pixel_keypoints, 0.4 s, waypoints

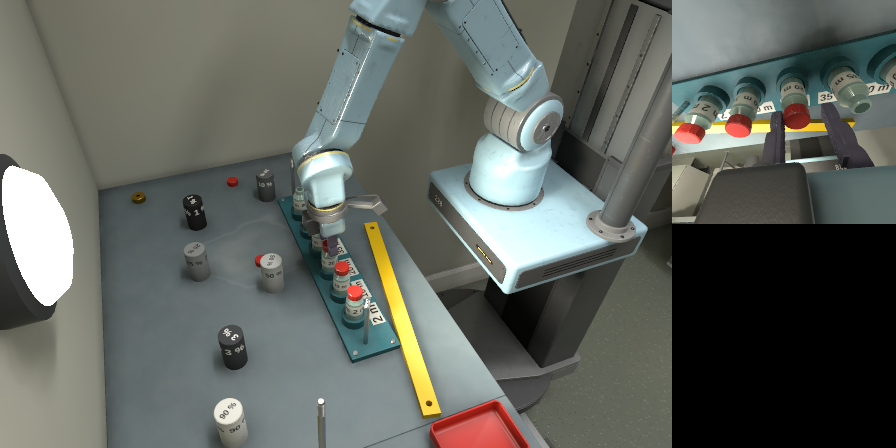R -8 44 938, 7 74 67, -35 -61 71, 38. Camera 736, 0 -76 -65

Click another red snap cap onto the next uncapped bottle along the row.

R486450487498541489488511489
